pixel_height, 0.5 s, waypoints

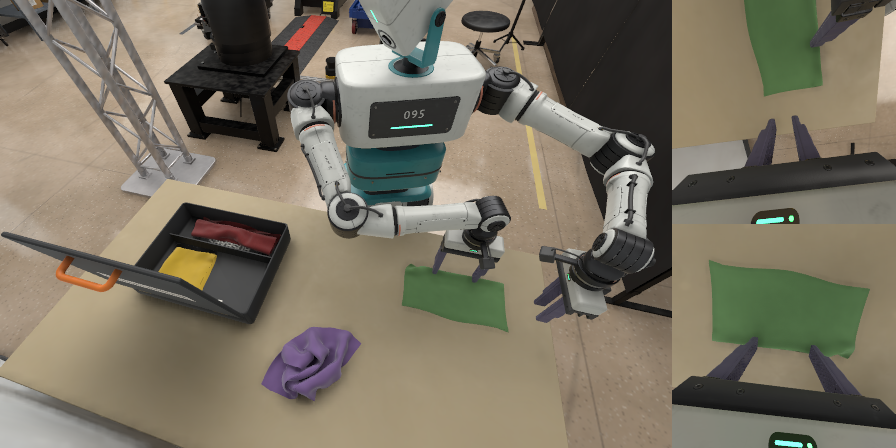R 317 754 403, 0 100 0, -97 0 26, 96. L 476 698 272, 1 100 0, 27 0 96, 30. Base. Camera 780, -2 79 61, 100 2 0

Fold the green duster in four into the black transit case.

R454273016 L542309082 B500500500
